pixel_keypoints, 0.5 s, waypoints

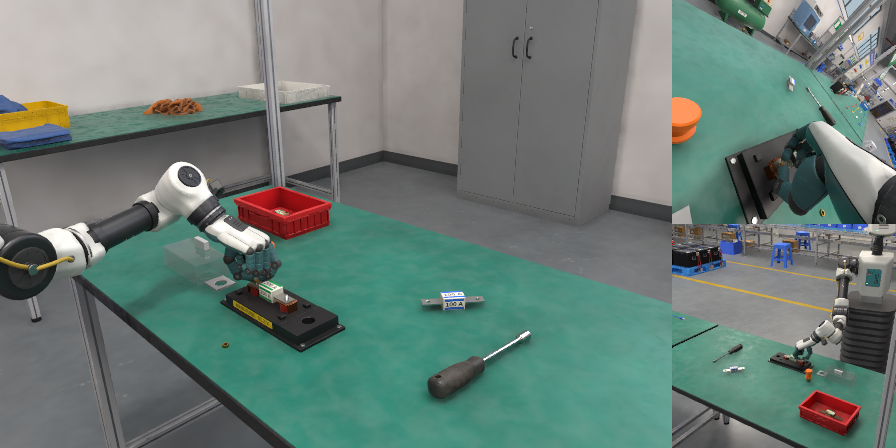R -147 110 1061, 13 96 26, 97 -6 -25, 0, tips 17 36 106, 19 58 108, 6 44 66, -10 41 59, -22 41 54. Base. Camera 513, -4 -94 -35

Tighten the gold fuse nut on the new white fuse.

R411496501416591490427585510t500497500i499503499m500500503r499500502l501499502 B499500500
